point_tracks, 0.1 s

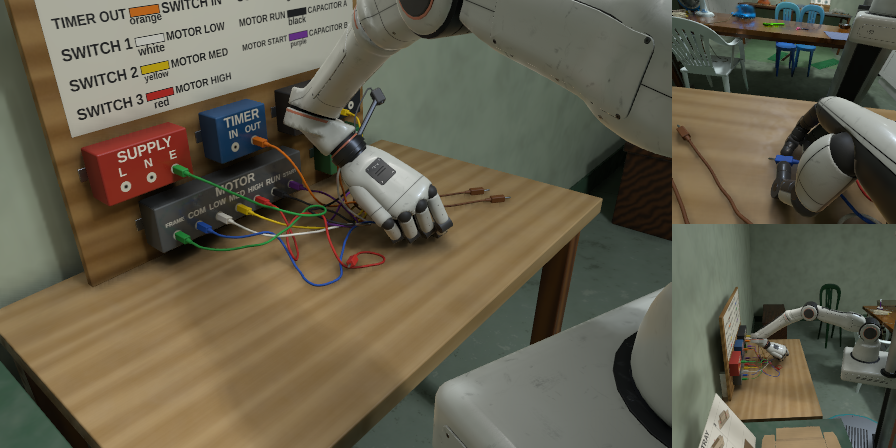R 163 12 1002, 43 63 65, 56 37 -74, 0, tips 23 52 154, 26 79 157, 9 65 88, -14 62 78, -32 60 71. Base. Camera 497, -4 -88 -48
0: (402.9, 184.3, 0.925)
1: (423.0, 227.6, 1.010)
2: (430.7, 231.9, 0.995)
3: (0.023, 0.052, 0.154)
4: (0.026, 0.079, 0.157)
5: (0.009, 0.065, 0.088)
6: (-0.014, 0.062, 0.078)
7: (-0.032, 0.060, 0.071)
base: (0.000, 0.000, 0.000)

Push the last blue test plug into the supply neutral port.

0: (402.9, 184.4, 0.925)
1: (423.0, 227.7, 1.010)
2: (430.7, 232.0, 0.995)
3: (0.025, 0.060, 0.151)
4: (0.028, 0.070, 0.152)
5: (0.009, 0.064, 0.088)
6: (-0.015, 0.062, 0.077)
7: (-0.031, 0.060, 0.071)
